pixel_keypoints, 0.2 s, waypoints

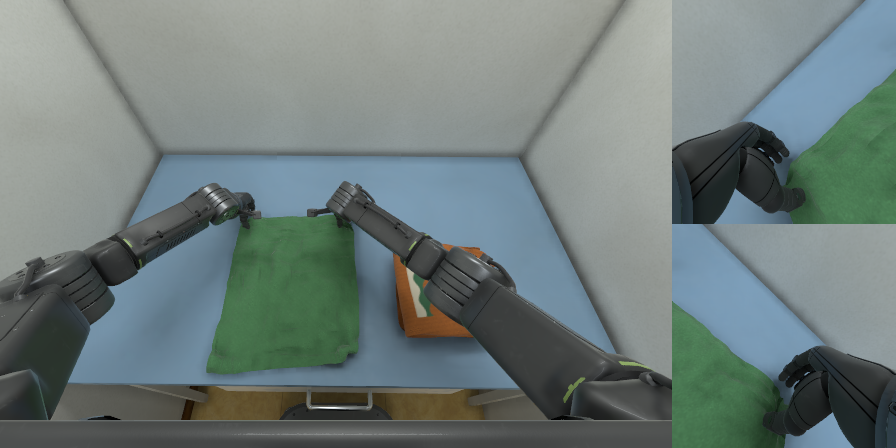R 10 -21 829, 0 59 81, 0 -81 59, 41, tips 12 13 105, 18 66 105, 3 66 106, -10 67 102, -23 68 92. L -241 -17 826, 0 59 81, 0 81 -59, 41, tips 13 -12 104, 18 -66 105, 3 -66 105, -10 -66 102, -24 -68 92. Base. Head 0 54. Camera 1498, 0 -58 -82

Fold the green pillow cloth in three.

R503444502503503498503474504t500499500i501500501m500500500r500500500l500500500 L401447501411506498415476504t500500500i500500501m500500500r500500500l500500500 B500500500
